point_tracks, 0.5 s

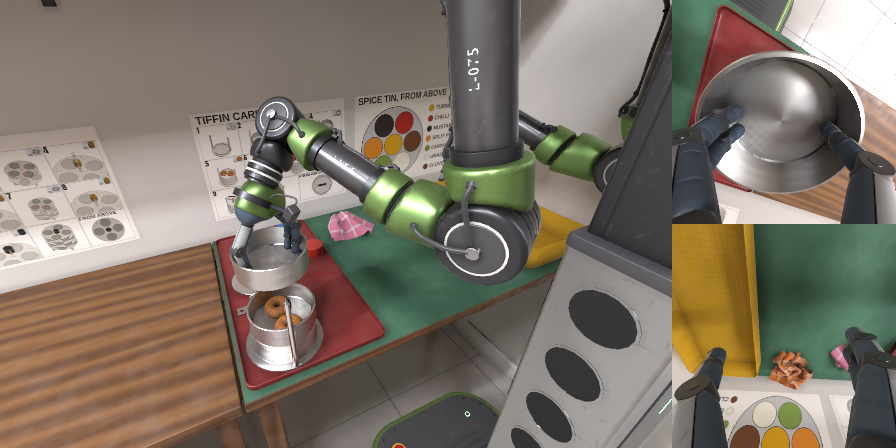R 367 -152 904, -3 77 64, -83 33 -44, 126, tips 0 -75 146, 12 74 147, -12 74 147. L -123 61 584, 4 86 50, -66 40 -63, 83, tips 0 48 147, 12 -52 147, -12 -51 147. Base. Camera 570, -4 -86 -50
0: (475.1, 130.5, 0.828)
1: (478.1, 164.2, 0.936)
2: (444.9, 177.1, 0.872)
3: (0.000, -0.075, 0.146)
4: (0.012, 0.074, 0.147)
5: (-0.012, 0.074, 0.147)
10: (258.7, 197.8, 0.524)
11: (245.7, 269.3, 0.552)
12: (289.7, 243.8, 0.617)
13: (0.000, 0.048, 0.147)
14: (0.012, -0.052, 0.147)
15: (-0.012, -0.051, 0.147)
base: (0.000, 0.000, 0.000)

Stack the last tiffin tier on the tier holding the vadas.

0: (475.1, 130.5, 0.828)
1: (478.1, 164.2, 0.936)
2: (444.9, 177.2, 0.872)
10: (259.3, 200.3, 0.526)
11: (235.7, 277.7, 0.540)
12: (298.3, 241.0, 0.633)
13: (0.000, 0.082, 0.137)
14: (0.012, -0.082, 0.137)
15: (-0.012, -0.081, 0.138)
